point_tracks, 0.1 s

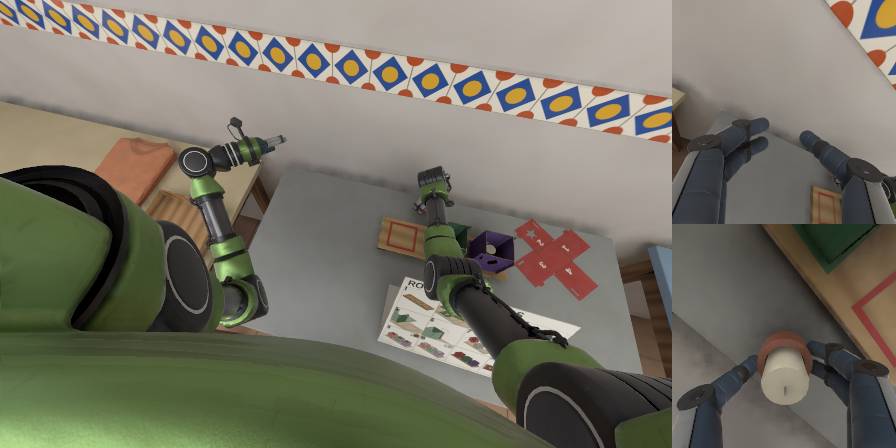R 356 -74 999, 0 45 90, -80 54 -27, 48, tips 0 -33 145, 12 32 147, -12 32 147. L -183 -245 759, 41 -42 81, 85 -13 -51, 33, tips 0 26 145, 12 -24 146, -12 -24 146. Base. Camera 908, 0 -44 -90
0: (435.2, 187.0, 0.891)
1: (430.4, 199.9, 1.008)
2: (418.4, 208.8, 0.990)
3: (0.000, -0.033, 0.145)
4: (0.012, 0.032, 0.147)
5: (-0.012, 0.032, 0.147)
10: (246.8, 149.0, 0.662)
11: (281.0, 139.2, 0.746)
12: (268.3, 144.3, 0.773)
13: (0.000, 0.026, 0.145)
14: (0.012, -0.024, 0.146)
15: (-0.012, -0.024, 0.146)
base: (0.000, 0.000, 0.000)

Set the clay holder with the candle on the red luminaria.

0: (440.1, 179.7, 0.853)
1: (433.3, 195.1, 0.967)
2: (423.7, 202.3, 0.953)
3: (0.000, -0.023, 0.144)
4: (0.012, 0.024, 0.145)
5: (-0.012, 0.025, 0.146)
10: (246.7, 149.1, 0.662)
11: (280.9, 139.2, 0.746)
12: (268.2, 144.3, 0.772)
15: (-0.012, -0.025, 0.147)
